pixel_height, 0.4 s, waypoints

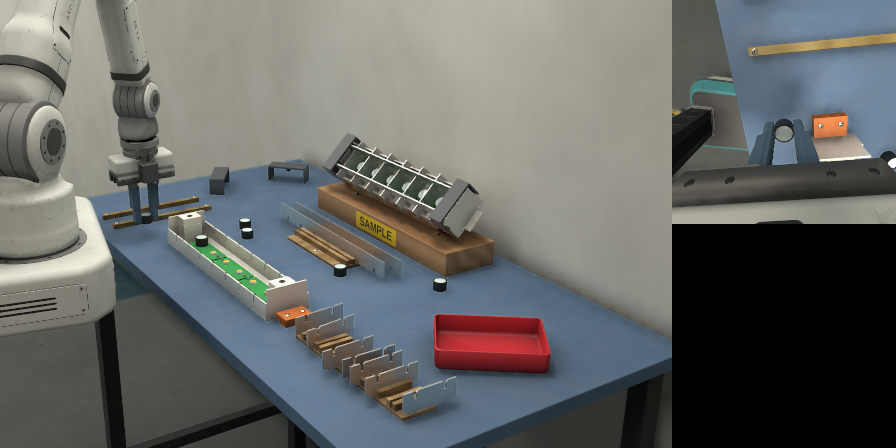R -359 619 1657, 0 100 1, 84 -1 54, 22. Base. Camera 670, 0 36 93, 100 0 0

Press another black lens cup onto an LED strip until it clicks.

R174207082500500500479 B500500500
